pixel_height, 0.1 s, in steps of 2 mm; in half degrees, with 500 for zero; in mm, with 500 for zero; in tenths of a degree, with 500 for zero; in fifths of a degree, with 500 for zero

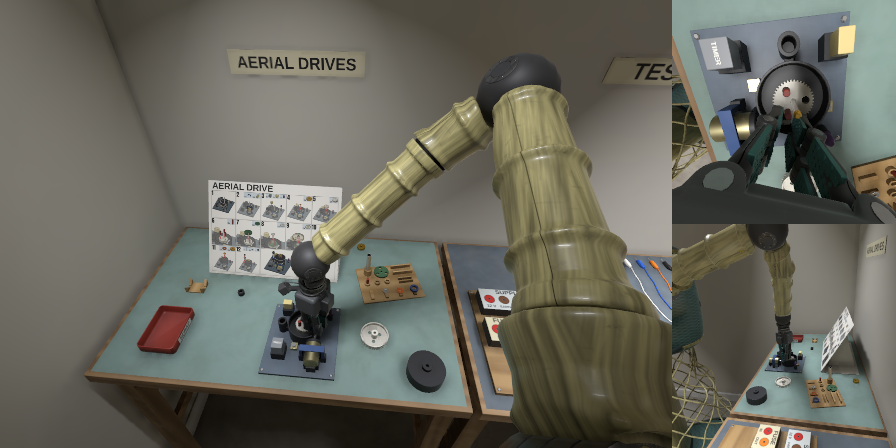R -54 745 500, 0 100 0, 47 0 88, 15. Base. Head -28 39. Camera 1634, 0 63 77, 100 0 0

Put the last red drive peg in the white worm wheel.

R314320449 B500500500
